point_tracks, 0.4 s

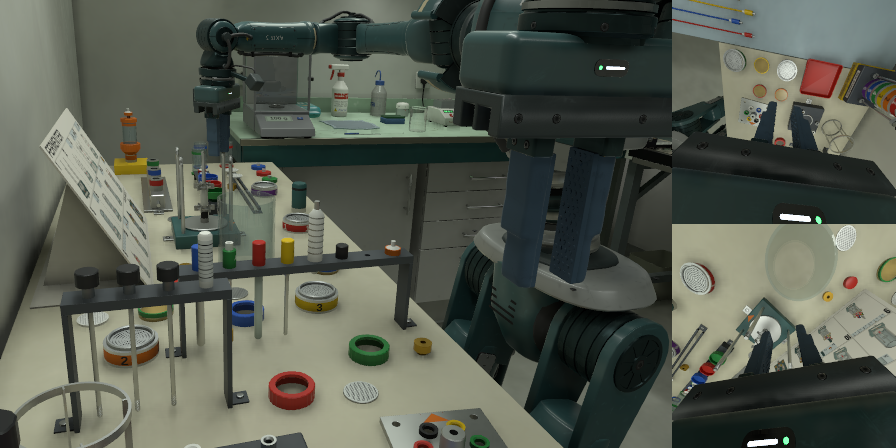R -229 -149 1122, -5 94 32, -23 31 -92, 34. L 119 20 325, -4 95 31, -96 5 -28, 22. Base. Camera 449, 5 -95 -32
0: (216.8, 84.1, 1.083)
1: (223.5, 144.3, 1.147)
2: (212.0, 149.3, 1.097)
10: (581.4, 36.4, 0.288)
11: (512.2, 261.2, 0.319)
12: (575.2, 256.6, 0.331)
base: (0.000, 0.000, 0.000)

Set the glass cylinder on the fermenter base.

0: (234.7, 103.9, 1.015)
1: (238.2, 166.8, 1.079)
2: (232.9, 173.5, 1.028)
10: (581.2, 36.8, 0.288)
11: (512.0, 261.5, 0.319)
12: (575.0, 256.9, 0.331)
